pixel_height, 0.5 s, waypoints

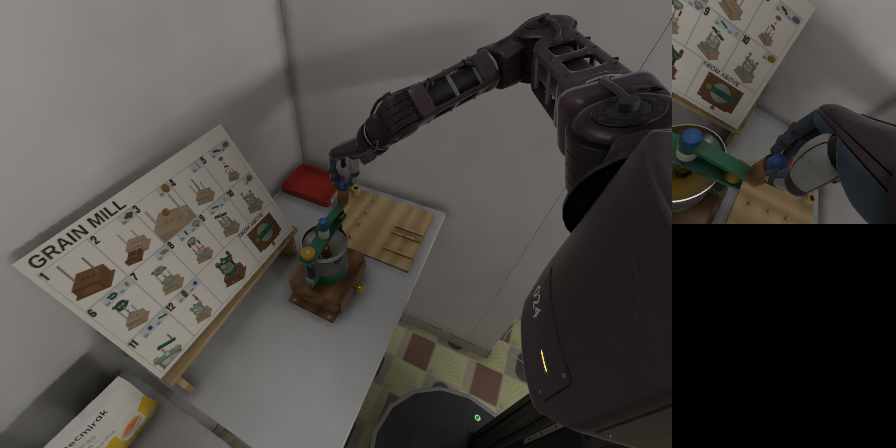R -5 466 541, -8 99 -8, -80 -2 60, 14, tips 13 24 105, 20 51 106, 5 50 106, -9 36 47, -18 35 43. Base. Camera 742, -3 74 67, 100 4 0

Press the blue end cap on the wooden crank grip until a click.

R339175295504495509510t500497499i500508499m500508500r500498504l500499505 B500500500
